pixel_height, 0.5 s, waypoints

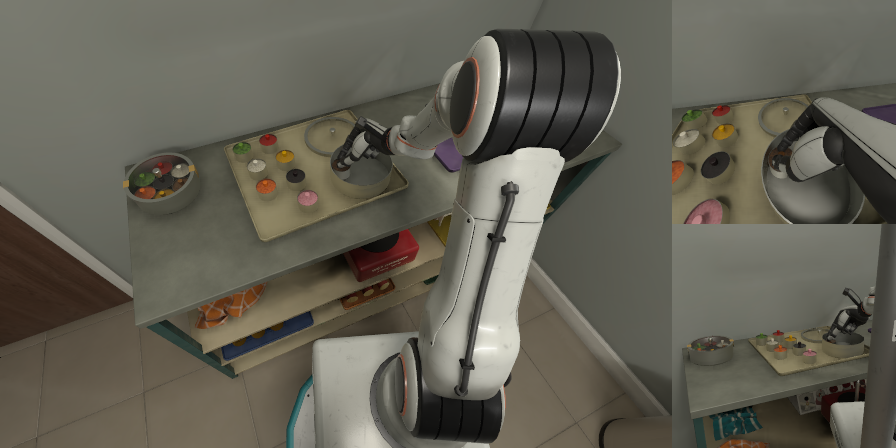R 19 648 673, -57 82 3, 6 1 100, 0, tips 23 52 176, 23 81 178, 10 64 89, -14 61 80, -31 59 73. Camera 716, 0 82 57, 100 0 0

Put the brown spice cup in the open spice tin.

R342159066500500500500t501506498i500495498m500500500r500500500l501500500
